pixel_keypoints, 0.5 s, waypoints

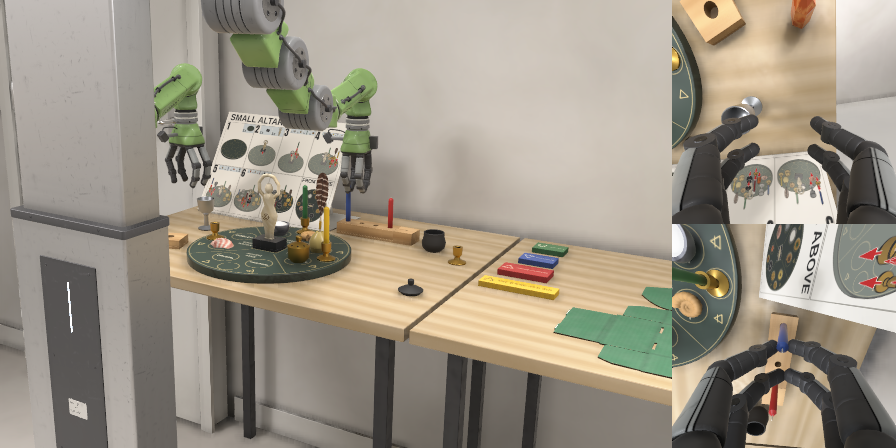R 52 -92 2002, -1 96 27, 34 -25 91, 7, tips 18 -12 146, 18 11 146, -18 6 144, -18 -6 144. L -386 -117 2066, -1 96 27, -77 -18 62, 57, tips 18 37 146, 18 -37 147, -18 -37 146, -18 37 146. Base. Camera 563, 1 -96 -27

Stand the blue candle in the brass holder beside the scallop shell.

R505340487504412489505410486t500516493i500478489m500484492r500517491 L351364500344429499362435501t500500500i500500500m500500500r500500500 B500500500
